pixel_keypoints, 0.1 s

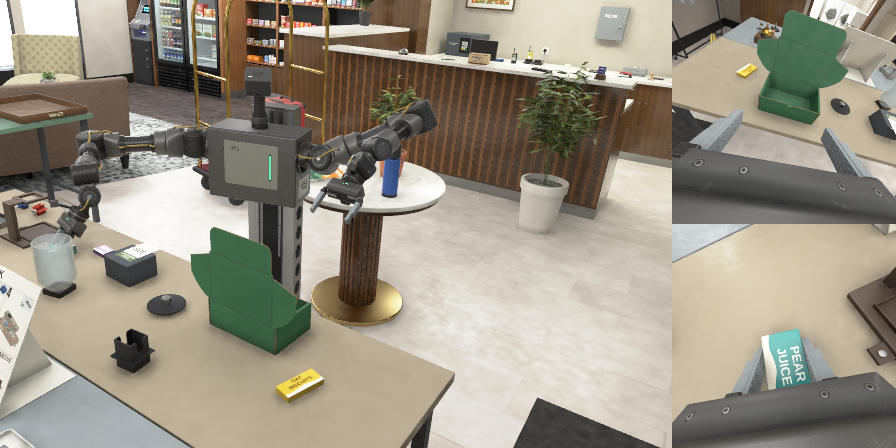R -953 84 1875, -51 85 -11, -68 -33 65, 50. L -17 -32 1666, -48 73 -49, -86 -28 42, 110. Base. Camera 904, 5 -91 -40

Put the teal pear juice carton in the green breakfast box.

R240481495224531497218522493 L512442500
